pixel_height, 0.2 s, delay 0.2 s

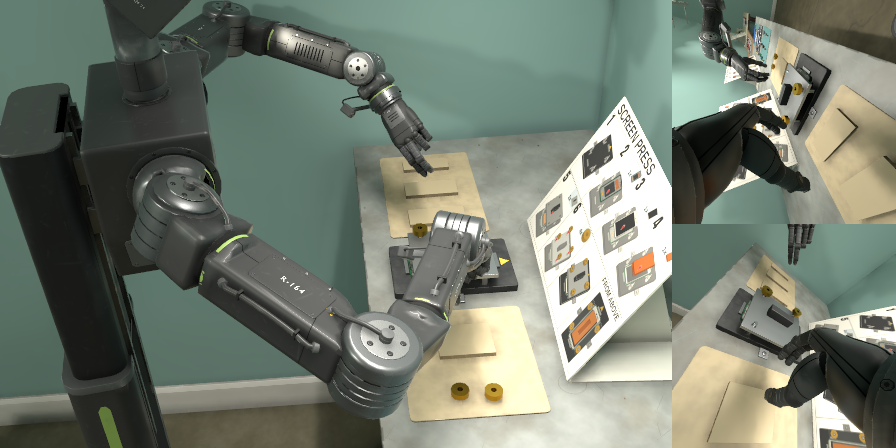R 140 903 1048, 1 100 0, 29 0 96, 42, tips 13 12 104, 20 66 105, 5 67 105, -8 33 56, -18 33 49. L 106 866 1385, 57 82 6, -11 0 99, 72, tips 13 3 105, 20 -81 106, 5 -82 105, -8 -34 56, -18 -33 50. Base. Camera 992, -4 59 81, 100 7 0

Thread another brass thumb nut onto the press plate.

R486340079500468500501t500500500i500500500m500500500r500501499l501499501 L420157126500500500499t500500500i500500500m500500500r500500500l500500500 B500500500
